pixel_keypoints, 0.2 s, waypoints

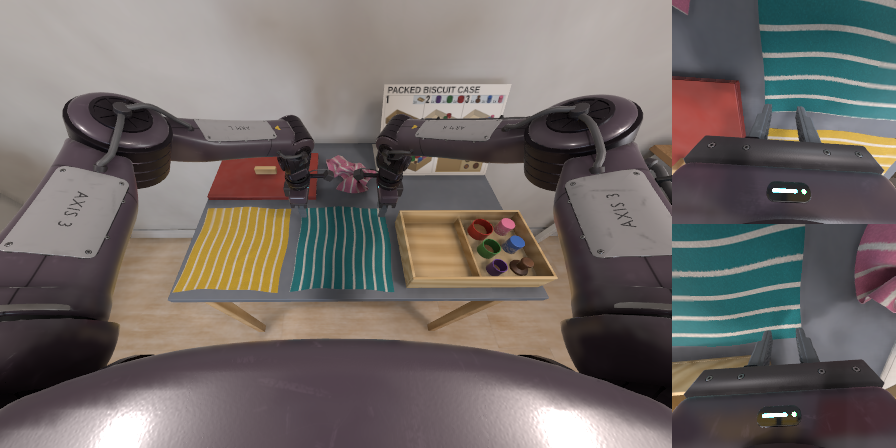R 149 -51 740, 0 56 83, 2 -83 56, 34. L -106 -50 739, 0 55 83, -2 83 -55, 34. Base. Head 0 56. Camera 625, 0 -55 -83

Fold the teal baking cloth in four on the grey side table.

R551438503 L462439502466486502468467502 B500500500
